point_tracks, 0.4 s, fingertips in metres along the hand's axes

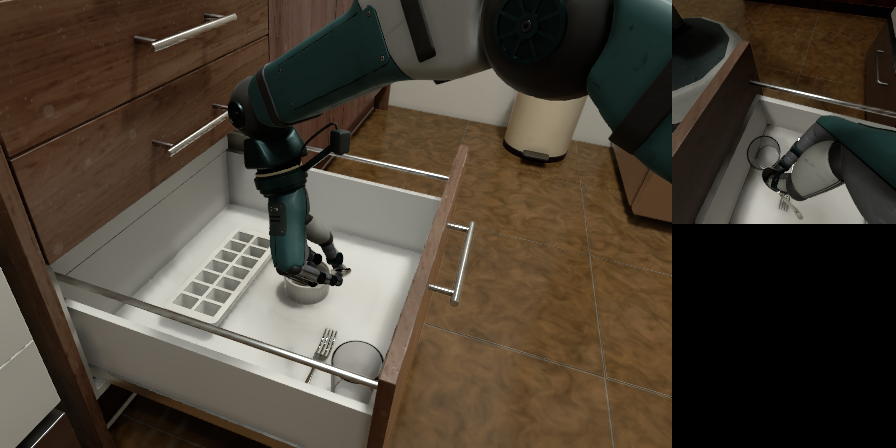R 0 68 643, 59 52 62, -40 85 -34, 0, tips 15 39 125, 16 52 126, 6 45 63. Camera 625, 6 -81 -58
0: (275.3, 227.5, 0.569)
1: (337.7, 267.1, 0.647)
2: (331.7, 280.3, 0.640)
3 thumb: (0.015, 0.039, 0.125)
4 index: (0.016, 0.052, 0.126)
5 middle: (0.006, 0.045, 0.063)

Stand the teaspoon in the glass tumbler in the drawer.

0: (291.8, 222.7, 0.555)
1: (355.4, 267.4, 0.626)
2: (352.6, 280.6, 0.615)
3 thumb: (0.018, 0.052, 0.120)
4 index: (0.018, 0.039, 0.121)
5 middle: (0.006, 0.045, 0.064)
